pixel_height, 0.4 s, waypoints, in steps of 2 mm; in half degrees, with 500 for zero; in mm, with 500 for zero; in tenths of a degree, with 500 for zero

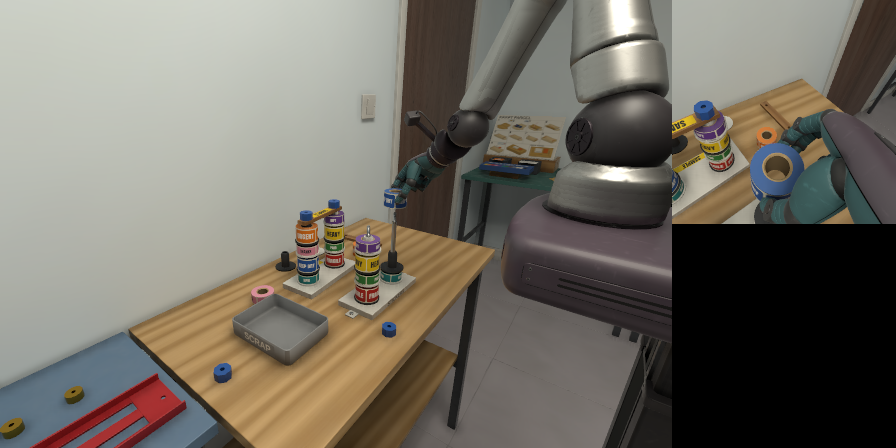R 152 233 820, -49 87 2, 5 0 100, 48, tips 16 15 124, 24 79 125, 6 78 125, -10 43 55, -22 42 51. Base. Camera 1283, 0 35 94, 100 0 0

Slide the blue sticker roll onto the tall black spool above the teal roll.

R395237468502499500485t501515498i499493499m500493498r500500500l500500500
